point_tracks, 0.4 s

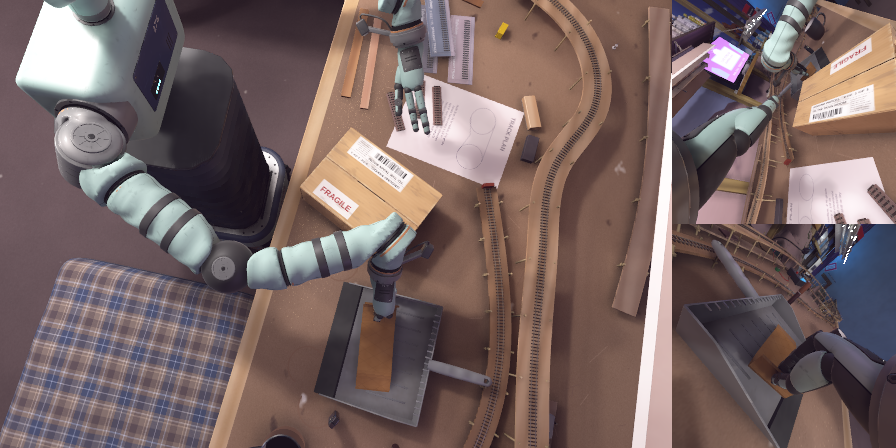R 96 172 904, -1 31 95, -12 94 -31, 0, tips 12 35 104, 15 42 104, 3 42 105. L 153 -248 868, 23 36 90, -15 -90 40, 24, tips 46 -87 62, 22 -118 85, 3 -129 86. Camera 974, 0 -22 -97
0: (388.3, 296.7, 0.790)
1: (381.5, 300.5, 0.907)
2: (380.6, 310.1, 0.901)
3: (0.012, 0.035, 0.104)
4: (0.015, 0.042, 0.104)
5: (0.003, 0.042, 0.105)
10: (406.4, 57.0, 0.760)
11: (409.1, 90.8, 0.877)
12: (413.9, 108.0, 0.859)
13: (0.046, -0.087, 0.062)
14: (0.022, -0.118, 0.085)
15: (0.003, -0.129, 0.086)

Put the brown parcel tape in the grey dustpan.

0: (386.8, 298.1, 0.812)
1: (380.2, 299.6, 0.930)
2: (379.3, 309.0, 0.925)
3: (0.017, 0.053, 0.097)
4: (0.016, 0.031, 0.100)
5: (0.004, 0.034, 0.100)
10: (406.5, 57.2, 0.760)
11: (409.2, 90.9, 0.877)
12: (414.0, 108.2, 0.860)
14: (0.023, -0.120, 0.082)
